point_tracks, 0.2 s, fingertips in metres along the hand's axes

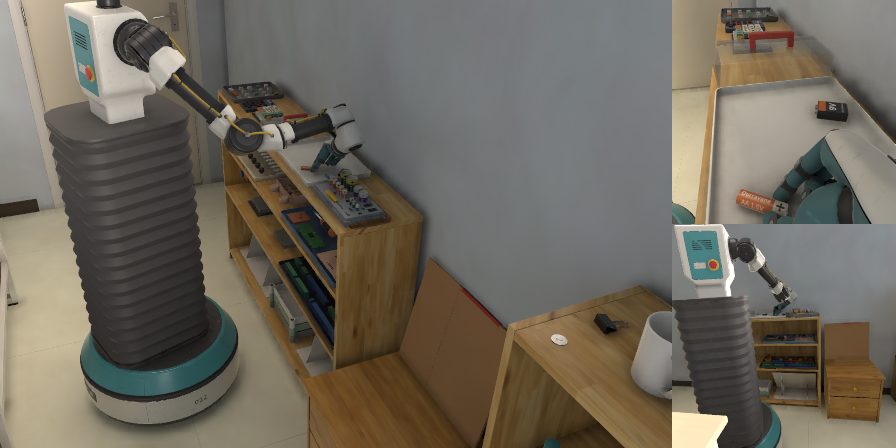R -69 -184 1977, -58 67 47, 12 -50 86, 2, tips 16 33 125, 16 57 126, 6 44 71, -10 40 63, -21 39 57. Base. Camera 1723, 3 -86 -50
0: (335.4, 138.3, 1.921)
1: (313.1, 167.1, 1.967)
2: (314.1, 164.2, 1.987)
3 thumb: (0.016, 0.033, 0.125)
4 index: (0.016, 0.057, 0.126)
5 middle: (0.006, 0.044, 0.071)
6 ring: (-0.010, 0.040, 0.063)
7 little: (-0.021, 0.039, 0.057)
base: (0.000, 0.000, 0.000)

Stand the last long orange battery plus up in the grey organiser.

0: (335.4, 138.1, 1.921)
1: (313.1, 166.7, 1.968)
2: (314.1, 164.1, 1.986)
3 thumb: (0.015, 0.042, 0.123)
4 index: (0.017, 0.049, 0.124)
5 middle: (0.006, 0.044, 0.069)
6 ring: (-0.010, 0.040, 0.060)
7 little: (-0.020, 0.039, 0.055)
